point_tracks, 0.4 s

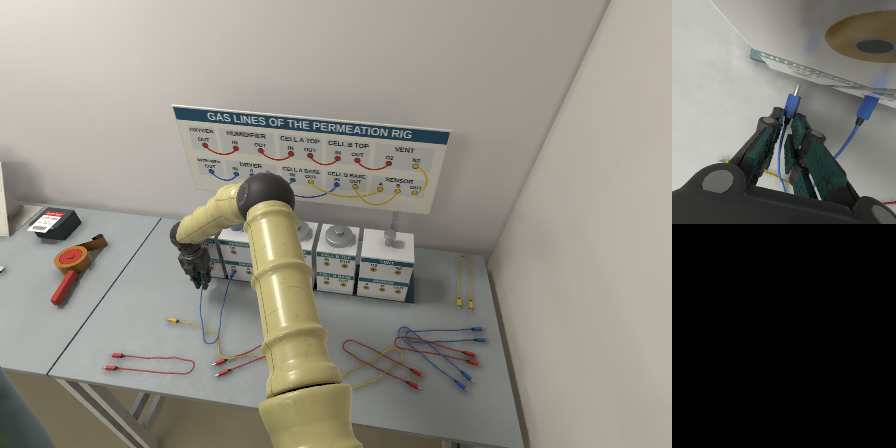R -458 195 1267, -3 71 71, 99 12 -8, 13. Camera 1945, 3 -73 -68
0: (193.5, 257.4, 1.182)
1: (197.4, 279.0, 1.269)
2: (206.8, 280.3, 1.266)

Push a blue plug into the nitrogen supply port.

0: (193.9, 257.5, 1.184)
1: (199.8, 279.0, 1.271)
2: (205.4, 279.8, 1.269)
